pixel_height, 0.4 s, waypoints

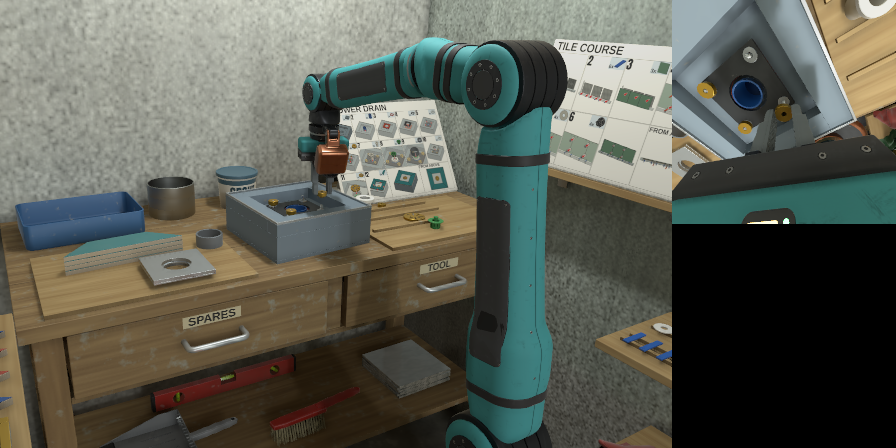R -19 392 1339, 0 100 0, 97 0 24, 22. Camera 517, 1 34 94, 100 -3 0

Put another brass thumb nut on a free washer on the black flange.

R321193112500500500491
